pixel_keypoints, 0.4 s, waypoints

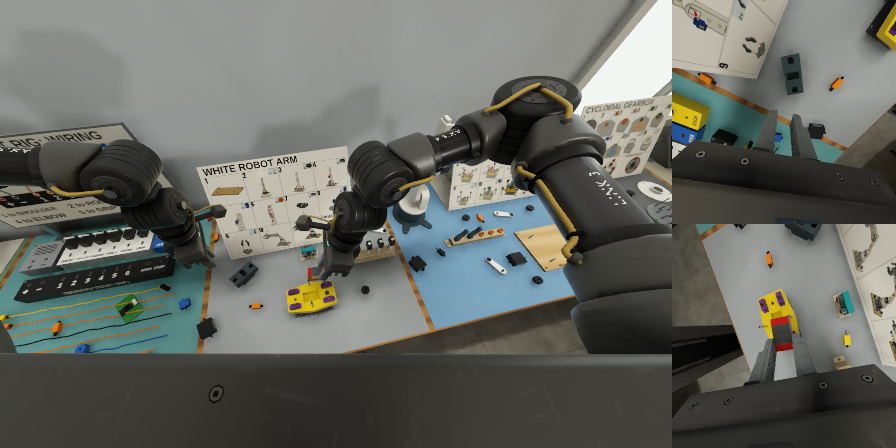R -31 111 539, -35 64 69, -8 -75 65, 23. L -325 92 577, 0 57 82, 46 73 -51, 19. Base. Head 0 55. Camera 1472, 0 -57 -82

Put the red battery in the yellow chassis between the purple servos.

R496551572480598566479586536 L348515500 B500500500
